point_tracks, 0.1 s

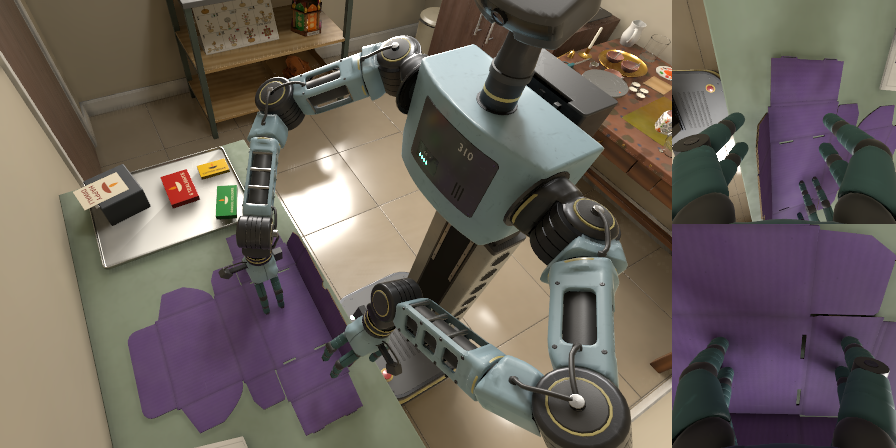R -179 148 1004, -7 59 80, -47 -73 49, 112, tips 19 -66 131, 19 68 131, -19 67 131, -19 -67 131. L 30 273 840, -33 66 68, -83 15 -54, 81, tips 19 48 131, 19 -49 131, -19 -49 131, -19 49 131. Base. Camera 1723, 7 -59 -81
0: (258.3, 257.5, 0.907)
1: (272.8, 305.2, 0.971)
2: (252.1, 262.2, 1.036)
3: (0.019, -0.066, 0.131)
4: (0.019, 0.068, 0.131)
5: (-0.019, 0.067, 0.131)
6: (-0.019, -0.067, 0.131)
10: (372.5, 327.3, 0.759)
11: (329.3, 363.7, 0.813)
12: (369.0, 347.9, 0.868)
13: (0.019, 0.048, 0.131)
14: (0.019, -0.049, 0.131)
15: (-0.019, -0.049, 0.131)
16: (-0.019, 0.049, 0.131)
base: (0.000, 0.000, 0.000)

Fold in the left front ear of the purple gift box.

0: (259.4, 258.7, 0.916)
1: (274.1, 305.8, 0.980)
2: (253.3, 263.2, 1.045)
3: (0.019, -0.066, 0.132)
4: (0.019, 0.065, 0.132)
5: (-0.019, 0.065, 0.132)
6: (-0.019, -0.065, 0.132)
10: (361.7, 342.7, 0.795)
11: (320.6, 376.5, 0.848)
12: (359.7, 360.9, 0.903)
13: (0.019, 0.049, 0.131)
